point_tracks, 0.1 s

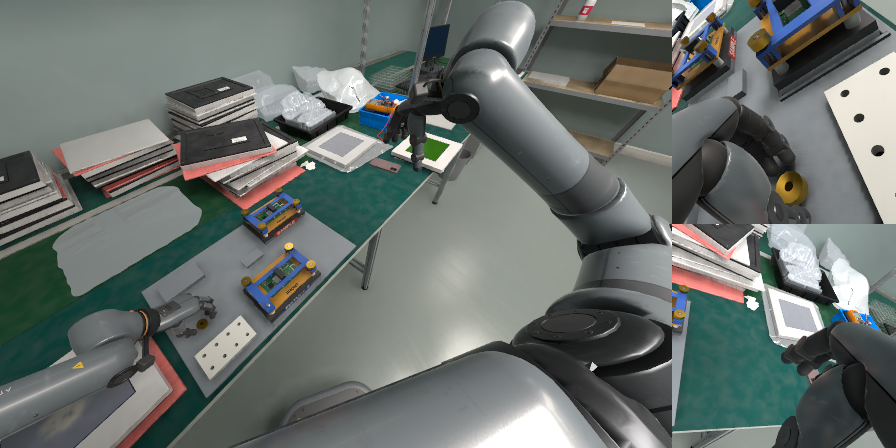R 147 -160 487, 0 66 75, -29 -72 63, 96, tips 17 -13 122, 29 106 123, 6 107 125, -18 107 121. L -373 272 620, 0 66 75, -50 66 -57, 38, tips 16 -19 124, 26 -74 125, 6 -74 124, -13 -40 67. Base. Camera 675, 0 -66 -75
0: (418.0, 87.9, 0.397)
1: (416.4, 164.0, 0.451)
2: (390.7, 136.5, 0.524)
3: (0.017, -0.013, 0.122)
4: (0.029, 0.106, 0.123)
5: (0.006, 0.107, 0.125)
6: (-0.018, 0.107, 0.121)
10: (177.0, 304.8, 0.530)
11: (191.1, 331.2, 0.603)
12: (208.8, 312.1, 0.637)
13: (0.016, -0.019, 0.124)
14: (0.026, -0.074, 0.125)
15: (0.006, -0.074, 0.124)
16: (-0.013, -0.040, 0.067)
base: (0.000, 0.000, 0.000)

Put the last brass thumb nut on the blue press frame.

0: (418.2, 87.8, 0.397)
1: (416.6, 164.0, 0.450)
2: (390.8, 136.5, 0.523)
10: (177.0, 304.8, 0.530)
11: (191.3, 331.0, 0.604)
12: (208.6, 312.3, 0.636)
13: (0.016, -0.021, 0.124)
14: (0.026, -0.073, 0.125)
15: (0.006, -0.073, 0.125)
16: (-0.013, -0.041, 0.067)
